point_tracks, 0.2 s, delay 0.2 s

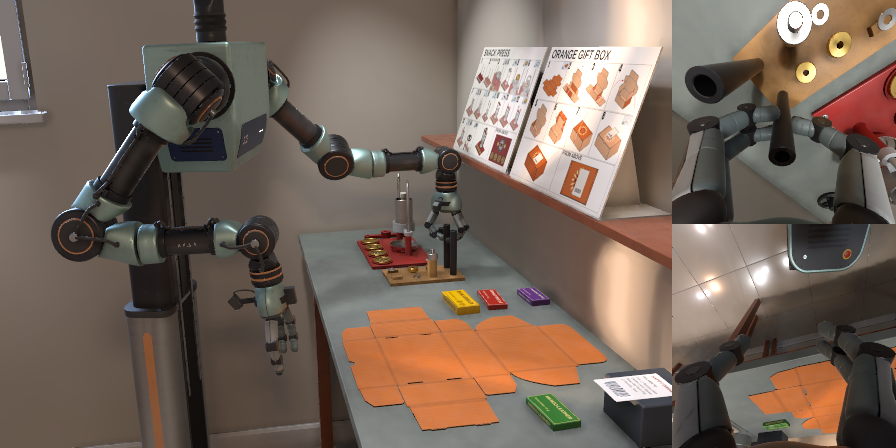R -99 248 1312, 18 96 23, 12 -26 96, 74, tips 0 -46 145, 12 45 147, -12 45 147. L 314 49 1976, 4 97 25, -84 -10 53, 9, tips 0 14 129, 12 -12 130, -12 -13 131. Base. Camera 645, -4 -97 -25
0: (270.1, 295.1, 1.284)
1: (277.8, 365.5, 1.267)
2: (287.2, 343.7, 1.357)
3: (0.000, -0.046, 0.145)
4: (0.012, 0.045, 0.147)
5: (-0.012, 0.045, 0.147)
10: (445.2, 199.0, 1.946)
11: (440.5, 239.6, 1.984)
12: (450.1, 240.8, 1.968)
13: (0.000, 0.014, 0.129)
14: (0.012, -0.012, 0.130)
15: (-0.012, -0.013, 0.131)
base: (0.000, 0.000, 0.000)

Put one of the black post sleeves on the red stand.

0: (270.0, 295.0, 1.284)
1: (277.6, 365.5, 1.267)
2: (287.1, 343.6, 1.357)
10: (442.4, 177.8, 1.938)
11: (439.8, 219.0, 1.973)
12: (446.3, 219.6, 1.963)
13: (0.000, 0.008, 0.126)
14: (0.012, -0.006, 0.127)
15: (-0.012, -0.007, 0.128)
